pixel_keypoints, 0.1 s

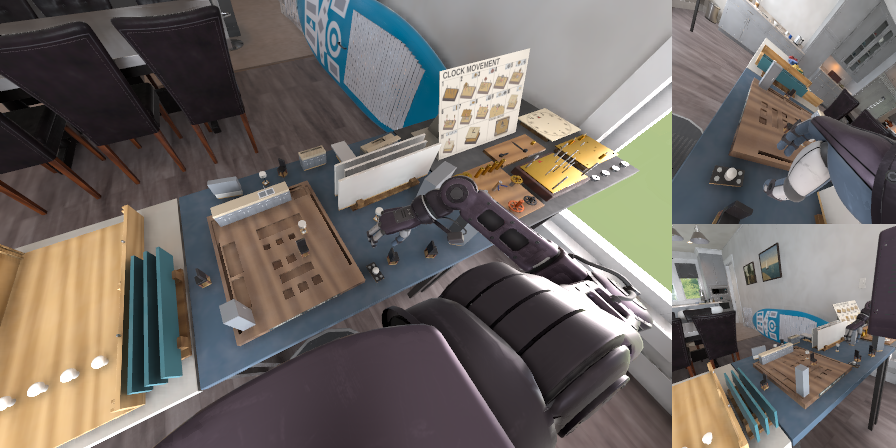R 122 46 560, -13 57 81, -99 -2 -15, 39, tips 13 13 104, 20 65 105, 6 65 105, -9 33 55, -18 33 50. Base. Head -25 58. Camera 629, 0 -53 -85

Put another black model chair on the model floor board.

R575482485569523493544525493t500500500i500500500m500500500r500500500l500500499 B500500500 E501500
